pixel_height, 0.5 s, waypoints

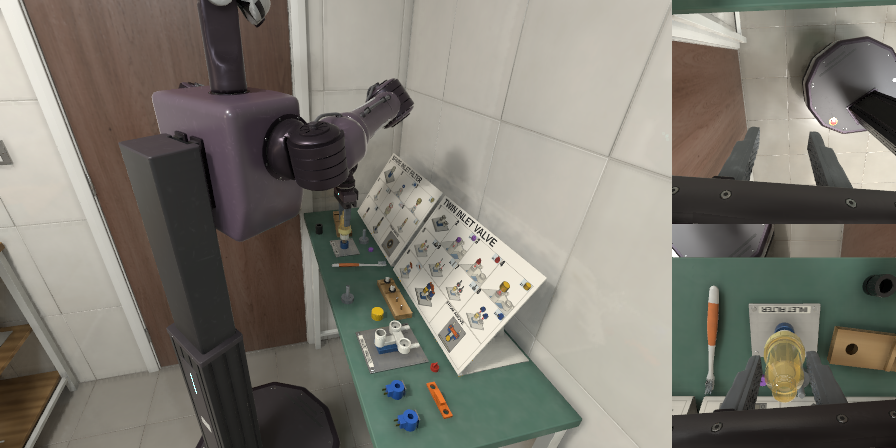R 30 580 1067, 0 100 0, -31 0 95, 44. L -227 580 1064, 0 100 0, 10 0 -100, 47. Base. Camera 701, 0 49 87, 100 0 0

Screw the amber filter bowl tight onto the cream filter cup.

R344219121500439500500 L272219121500500500500 B500500500
